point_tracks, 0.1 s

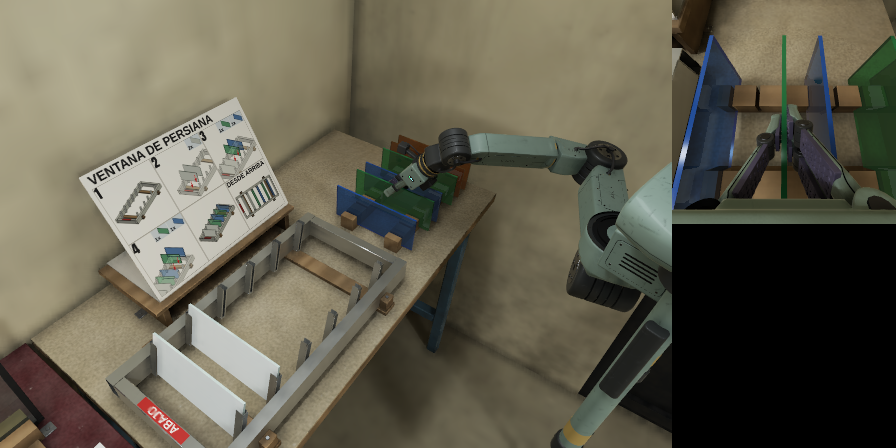R 150 -92 1306, -50 34 79, 59 -53 61, 5. Camera 890, 2 -75 -67
0: (418.6, 170.0, 1.211)
1: (387.8, 191.3, 1.298)
2: (392.6, 186.8, 1.313)

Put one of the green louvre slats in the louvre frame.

0: (420.5, 158.3, 1.188)
1: (389.4, 180.2, 1.276)
2: (393.3, 176.7, 1.289)
